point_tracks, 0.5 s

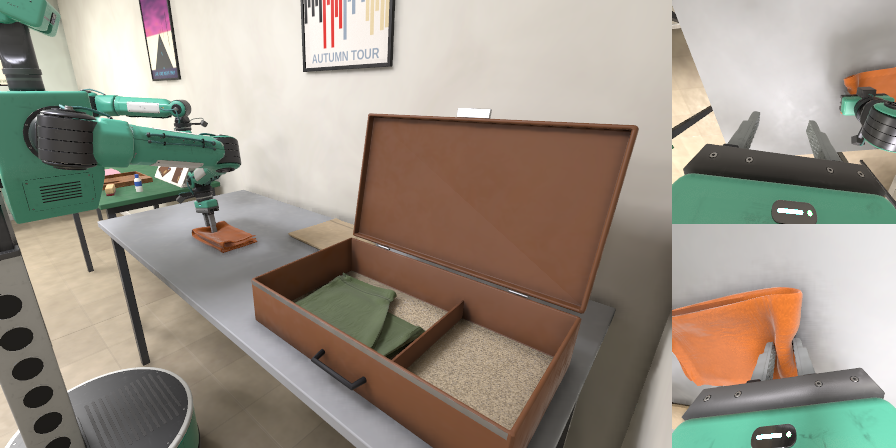R -505 21 1472, 16 97 20, -70 -3 71, 27. L -642 -283 1572, 1 94 35, 50 30 -82, 70. Base. Camera 1345, -1 -94 -35
0: (204.0, 199.4, 1.448)
1: (213.6, 228.5, 1.455)
2: (208.3, 228.0, 1.489)
10: (182.7, 129.6, 1.530)
11: (188.9, 159.5, 1.535)
12: (185.5, 156.4, 1.608)
base: (0.000, 0.000, 0.000)

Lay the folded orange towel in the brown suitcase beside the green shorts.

0: (204.6, 200.1, 1.446)
1: (213.4, 229.2, 1.456)
2: (209.7, 228.9, 1.481)
10: (182.6, 129.6, 1.530)
11: (188.8, 159.6, 1.536)
12: (185.4, 156.5, 1.609)
